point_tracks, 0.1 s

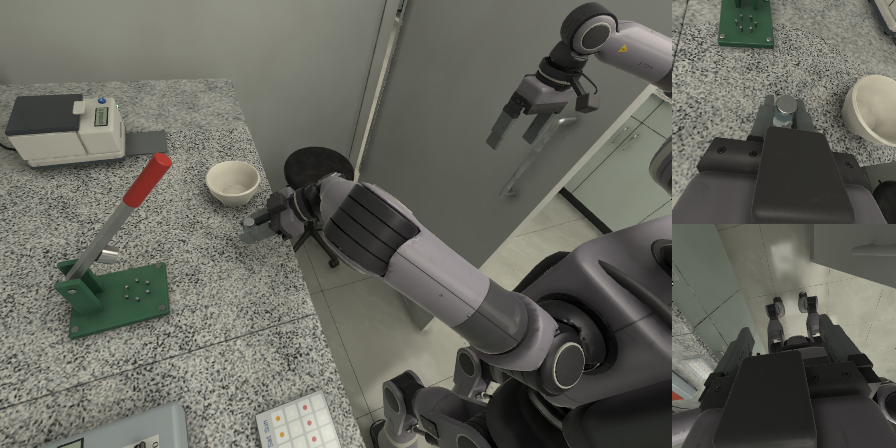R 368 -178 673, -16 64 76, 92 -19 35, 94. L -188 14 694, -89 38 25, -16 -78 61, 28. Camera 632, 16 -64 -76
0: (550.2, 81.8, 0.582)
1: (491.6, 140.3, 0.653)
2: (531.5, 135.0, 0.693)
10: (295.3, 207.9, 0.664)
11: (247.1, 220.9, 0.709)
12: (246.9, 238.7, 0.679)

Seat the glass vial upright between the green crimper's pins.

10: (277.3, 214.0, 0.644)
11: (228.3, 229.4, 0.684)
12: (228.3, 246.4, 0.658)
